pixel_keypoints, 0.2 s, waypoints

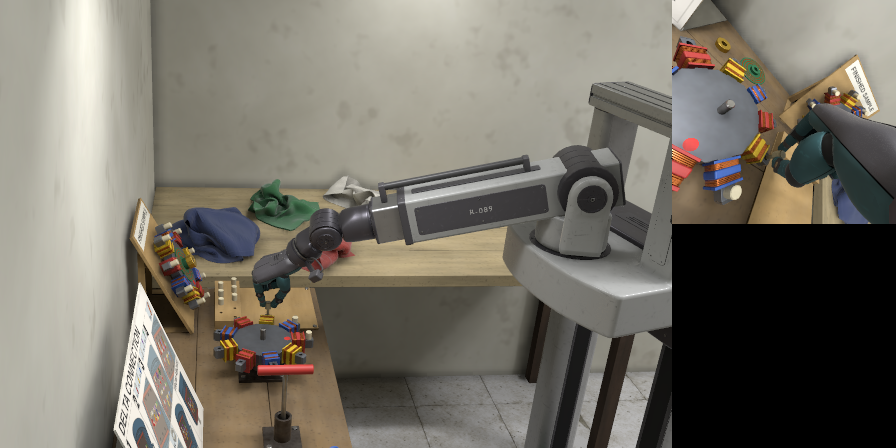R -145 171 1797, -7 78 62, -100 -6 -4, 0, tips 15 39 122, 16 61 122, 7 32 71, -8 29 65, -17 31 56. Base. Camera 986, 7 -91 -40

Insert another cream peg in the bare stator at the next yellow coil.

R434554501t502515494i502485496m500500500r500500499l500500501 B500500500
